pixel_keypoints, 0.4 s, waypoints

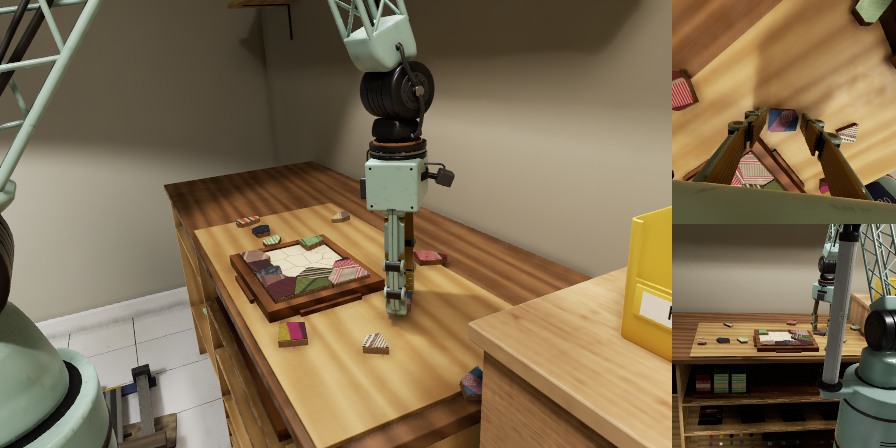R 114 116 822, 7 94 33, -31 34 -89, 68. Base. Camera 1230, -7 -94 -33

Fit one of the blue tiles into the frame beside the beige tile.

R562501500567585489560610512 B500500500
